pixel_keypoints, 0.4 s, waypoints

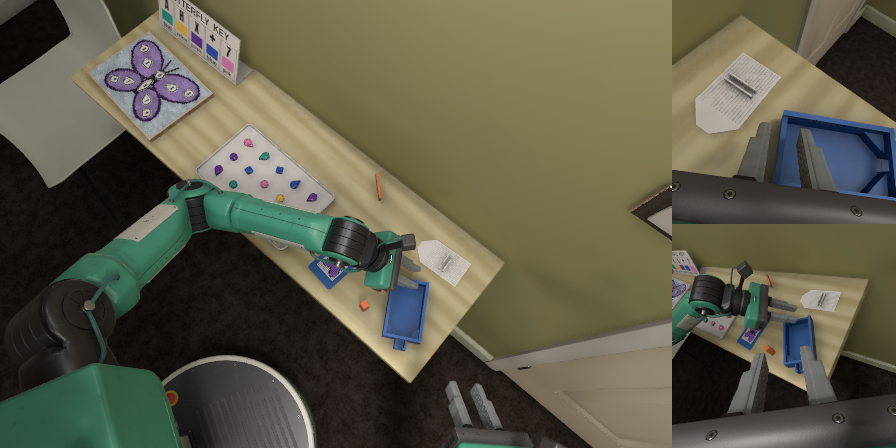R 191 250 681, -10 -55 83, 95 18 24, 32. L 161 110 969, 68 38 63, -20 92 -34, 26. Base. Camera 1006, 0 -35 -94

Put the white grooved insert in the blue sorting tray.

R659864500 L541543474574588476578556477
